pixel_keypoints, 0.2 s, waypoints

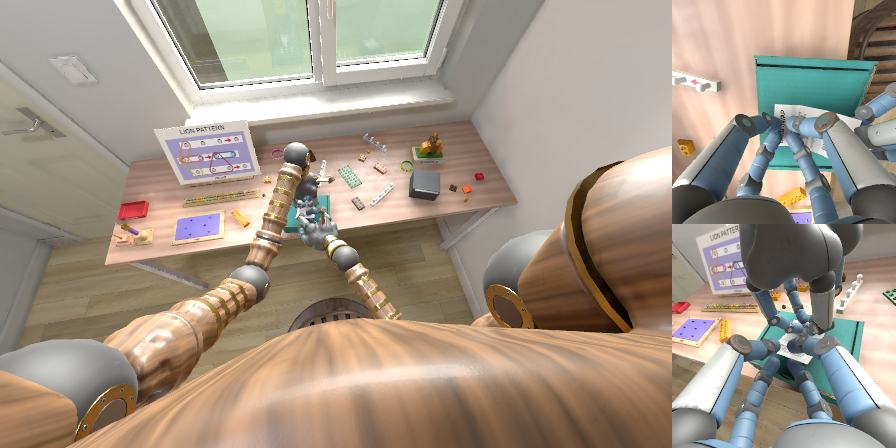R -119 -23 942, -53 -47 71, 60 37 70, 22, tips 0 -21 179, 20 0 179, 0 21 179, -22 -1 179. L -126 -97 1006, 0 42 91, 76 59 -28, 16, tips 0 18 179, 17 -1 179, 1 -17 179, -18 0 179. Base. Camera 1711, 0 -43 -90

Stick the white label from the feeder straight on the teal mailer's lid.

R485516487467491493472495484t500500500i500500499m500500501r501500500 L466442506474471503466461507t500500500i507499503m500494503r500500500 B500500500
